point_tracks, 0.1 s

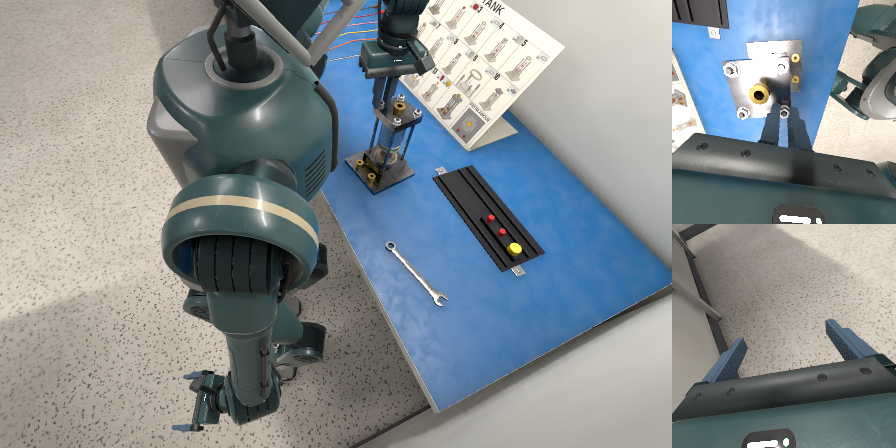R -407 474 955, -87 27 42, 1 -84 55, 110. L 95 -256 745, -9 55 83, -95 20 -23, 12. Base. Camera 1568, 9 -54 -84
0: (215.3, 397.6, 0.904)
1: (176.7, 428.4, 0.919)
2: (188.4, 374.4, 0.990)
10: (393.4, 44.6, 0.645)
11: (373.5, 100.9, 0.742)
12: (387.7, 99.0, 0.749)
base: (0.000, 0.000, 0.000)

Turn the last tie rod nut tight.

0: (215.3, 397.8, 0.904)
1: (176.8, 428.7, 0.919)
2: (188.5, 374.6, 0.990)
10: (393.1, 44.7, 0.645)
11: (373.8, 99.1, 0.745)
12: (387.2, 101.7, 0.744)
